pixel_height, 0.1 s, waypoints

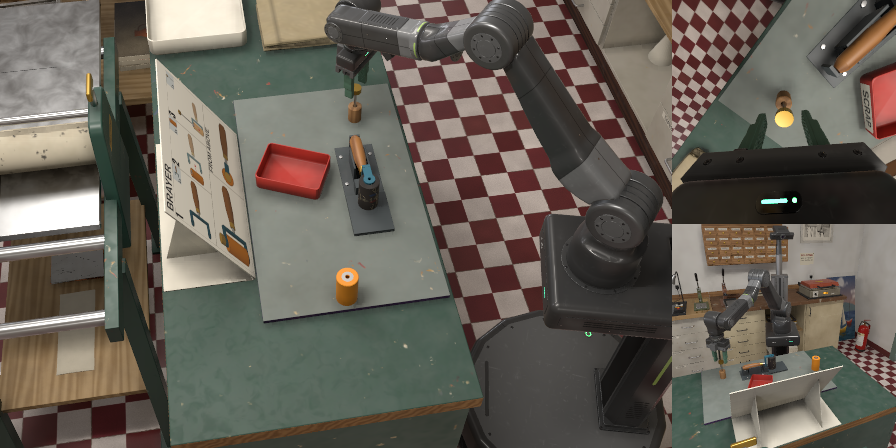R 62 1367 1445, 0 100 0, -53 0 -85, 50. Base. Camera 1492, 1 80 60, 100 -1 0

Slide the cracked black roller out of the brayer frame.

R357080157500499500521 B500500500
